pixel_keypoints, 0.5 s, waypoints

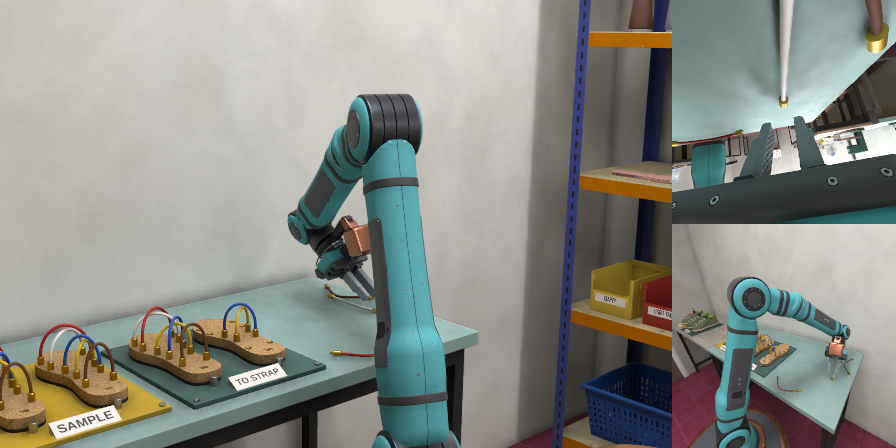R 73 155 2040, 60 71 -36, 64 -16 75, 24. Camera 627, 1 -98 -21

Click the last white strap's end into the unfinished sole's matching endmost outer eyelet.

R503551502528613501540606500
